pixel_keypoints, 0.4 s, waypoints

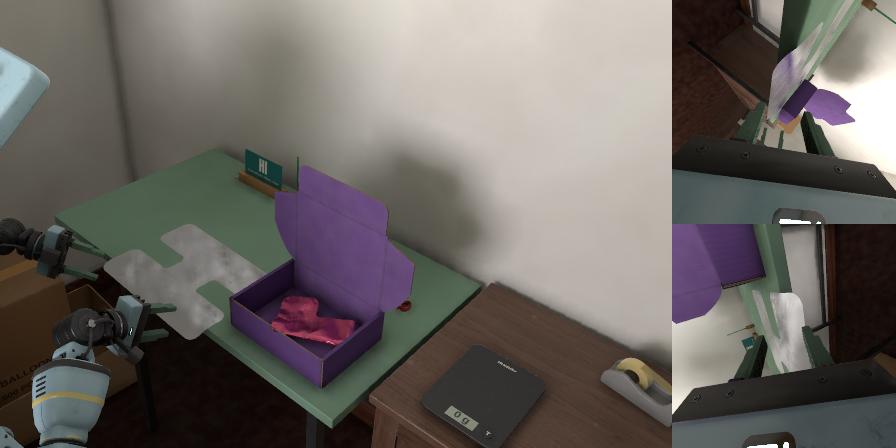R -362 205 1376, 56 3 83, -34 92 20, 50. L -566 96 1526, 93 33 17, 36 -91 -21, 50. Base. Camera 1000, 5 -83 -56

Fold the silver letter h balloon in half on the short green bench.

R293664525343633523334676522 L222545521275551520266588520
